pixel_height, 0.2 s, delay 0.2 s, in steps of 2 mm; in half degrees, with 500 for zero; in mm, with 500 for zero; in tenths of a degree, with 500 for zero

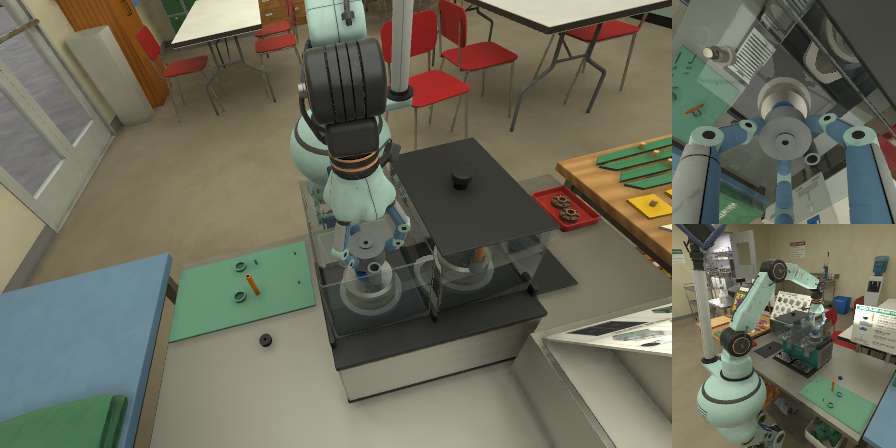R -11 386 335, 0 100 0, 41 0 -91, 51, tips 0 -33 146, 31 17 146, -29 17 146. Base. Camera 1418, -10 70 70, 99 15 0

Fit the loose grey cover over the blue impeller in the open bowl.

R365249509500500500485t500516495i480488492m519488492 B500500500
